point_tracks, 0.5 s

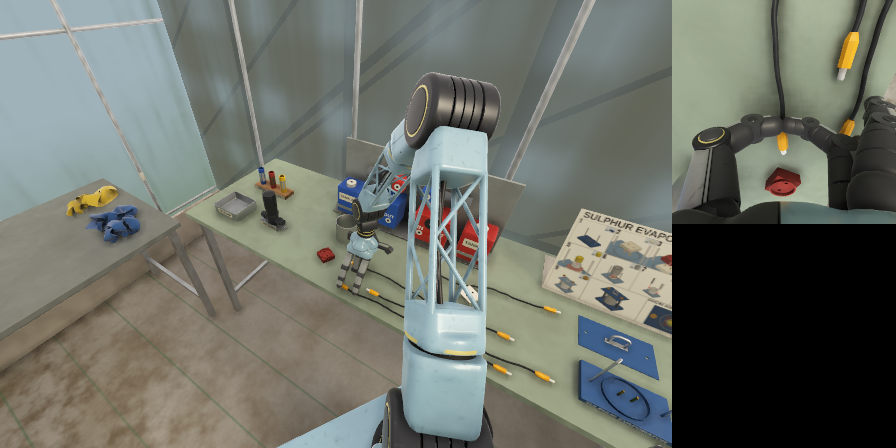R 97 165 1081, -1 77 64, -52 54 -66, 0, tips 0 -13 157, 30 109 169, 0 5 160, -30 111 168. Base. Head -23 41. Camera 1705, 0 -76 -65
0: (363.2, 243.8, 1.004)
1: (362.1, 265.2, 1.087)
2: (359.6, 268.6, 1.074)
3: (0.000, -0.013, 0.157)
4: (0.030, 0.109, 0.169)
5: (0.000, 0.005, 0.160)
6: (-0.030, 0.111, 0.168)
base: (0.000, 0.000, 0.000)
head: (-0.403, 0.713)

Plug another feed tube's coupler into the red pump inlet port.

0: (363.6, 236.7, 0.982)
1: (362.4, 259.1, 1.065)
2: (359.9, 262.5, 1.052)
3: (0.000, -0.003, 0.152)
4: (0.030, 0.099, 0.175)
5: (0.000, -0.012, 0.149)
6: (-0.030, 0.097, 0.175)
